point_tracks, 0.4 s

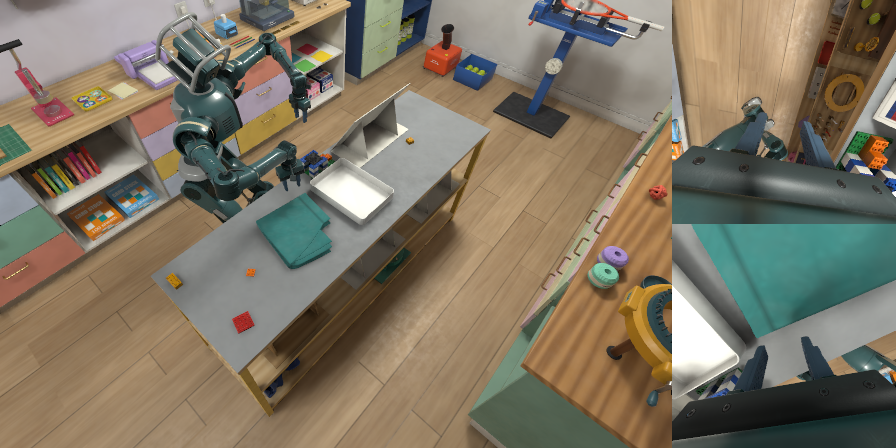R -191 -168 1638, 1 59 81, -88 39 -28, 48. L -180 -548 1928, -1 61 79, 73 55 -41, 48. Base. Camera 2114, 1 -60 -80
0: (288.4, 165.1, 1.541)
1: (298.3, 181.9, 1.647)
2: (284.2, 187.4, 1.628)
10: (298.5, 96.3, 1.833)
11: (304.6, 119.6, 1.914)
12: (295.5, 114.0, 1.942)
base: (0.000, 0.000, 0.000)

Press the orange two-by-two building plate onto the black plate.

0: (276.2, 185.3, 1.486)
1: (287.6, 202.5, 1.589)
2: (272.1, 206.6, 1.575)
10: (298.5, 96.3, 1.833)
11: (304.6, 119.6, 1.914)
12: (295.5, 113.9, 1.942)
